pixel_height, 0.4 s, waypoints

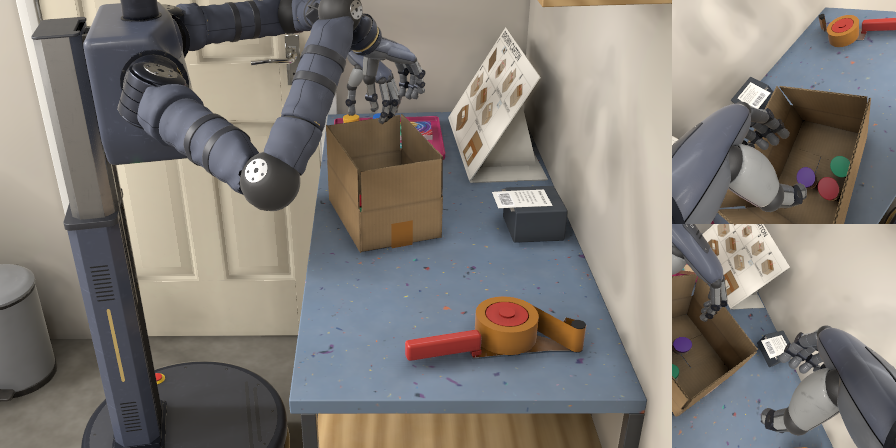R 80 527 1428, 7 100 6, 78 -9 62, 60, tips 15 9 125, 21 84 125, 4 84 125, -12 85 121, -27 87 109. L 44 634 1624, -14 98 -12, -88 -7 47, 58, tips 15 -10 124, 21 -84 125, 4 -83 125, -13 -84 121, -28 -86 109. Base. Camera 889, -2 49 87, 100 4 0

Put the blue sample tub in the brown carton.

R389096363501501502499t500500500i500501500m500500501r500499500 L379100245499442497501t500500500i500500500m500500500r500500500l500500500 B500500500
